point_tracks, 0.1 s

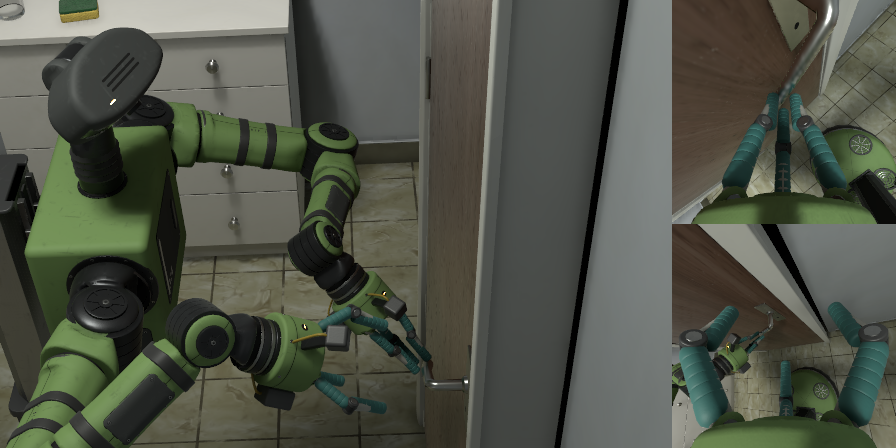R 41 176 1309, 82 26 51, 25 64 -73, 102. L 118 201 1629, 65 73 23, -40 58 -70, 16. Camera 2216, -4 -75 -66
0: (284.5, 351.2, 1.248)
1: (356.1, 334.5, 1.353)
2: (384.2, 409.8, 1.264)
10: (363.0, 301.1, 1.601)
11: (410.5, 366.7, 1.616)
12: (419.1, 350.4, 1.641)

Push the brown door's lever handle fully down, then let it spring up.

0: (284.4, 351.0, 1.249)
1: (355.9, 334.3, 1.354)
2: (384.0, 409.5, 1.265)
10: (367.9, 317.4, 1.607)
11: (413.8, 382.9, 1.625)
12: (422.1, 366.7, 1.650)
